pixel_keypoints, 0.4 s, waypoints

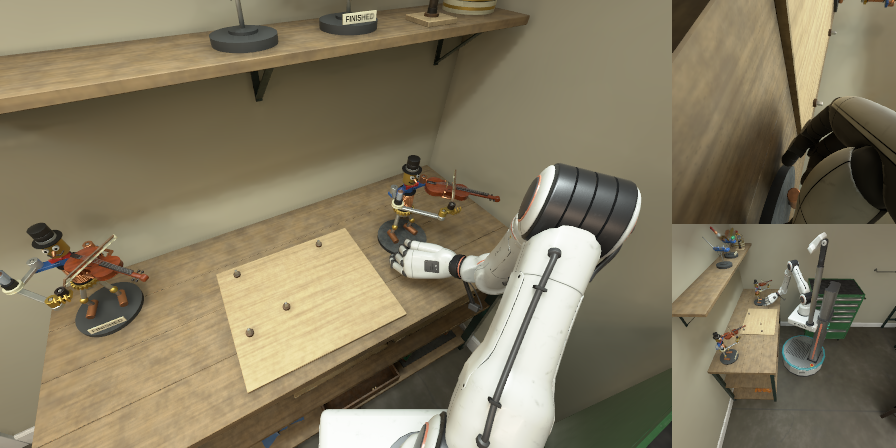R 240 108 1000, -6 -17 98, -100 5 -5, 51, tips 21 17 177, 21 116 178, 9 62 105, -14 57 94, -31 56 85. Base. Head 0 45. Camera 803, 0 -71 -71

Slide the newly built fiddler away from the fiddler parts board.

R582561508580543506562545507t500500500i500500500m500500499r500500499l501500499
